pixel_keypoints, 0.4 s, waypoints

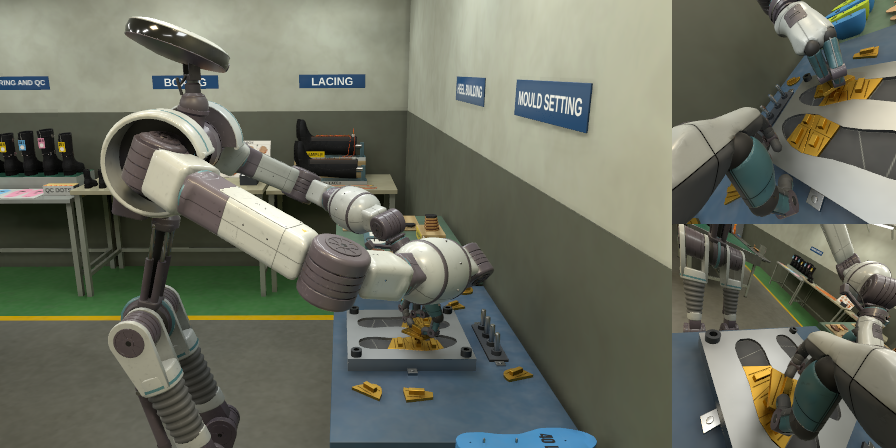R 216 279 1485, -9 96 28, -59 -28 75, 17, tips 24 32 133, 26 83 135, 9 56 79. L 242 237 1686, 3 97 26, -78 -13 61, 26, tips 24 -26 133, 25 -91 135, 8 -55 93. Base. Camera 1547, -1 -97 -26

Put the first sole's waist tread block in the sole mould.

R567575562563635571561630565t502516494i503483493m500500500 L573548571566600564577601577t500500500i500500500m500501499 B500500500
